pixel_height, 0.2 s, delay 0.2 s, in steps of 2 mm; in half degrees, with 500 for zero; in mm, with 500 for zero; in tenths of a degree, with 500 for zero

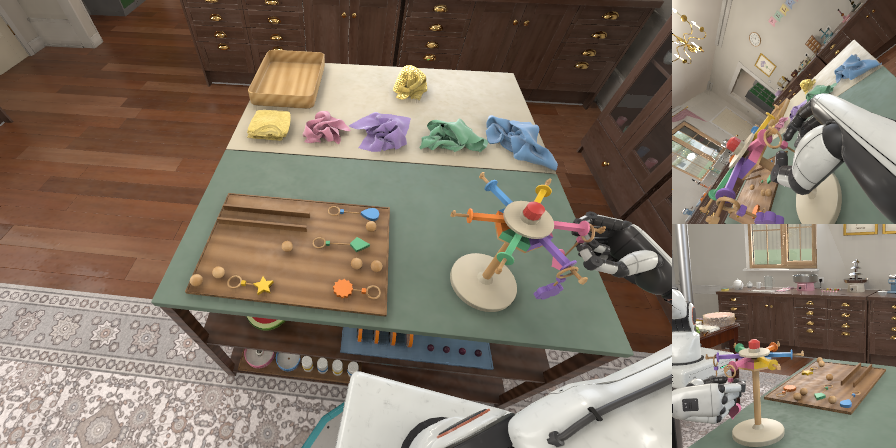R 512 586 411, -99 3 14, 14 -2 99, 10, tips 25 44 155, 25 89 156, 9 61 101, -14 58 86, -31 56 78. Base. Camera 1588, 0 79 62, 100 0 0

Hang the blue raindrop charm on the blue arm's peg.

R594242502500500500501t500500500i500500500m500500504r500498506l501499506 B500500500
